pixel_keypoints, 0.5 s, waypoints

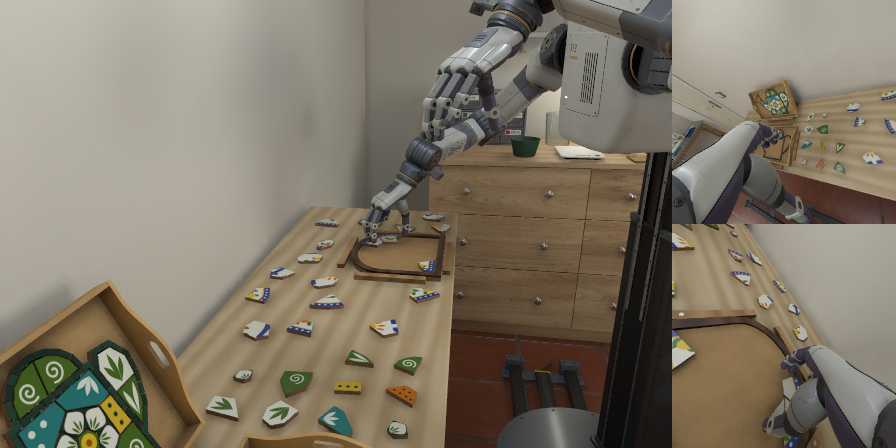R 135 27 1408, 3 94 33, -94 14 -32, 75, tips 15 2 125, 24 92 125, 6 94 125, -10 40 66, -22 39 59. L 182 -139 791, 3 94 33, 91 -16 39, 96, tips 15 12 123, 21 -106 124, 4 -106 125, -13 -107 122, -28 -104 102. Base. Camera 1338, -3 -94 -33

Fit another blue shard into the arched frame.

R552467420558531434546546412t500513500i500487500m500485500r500500500l500501499 L629223500 B500500500
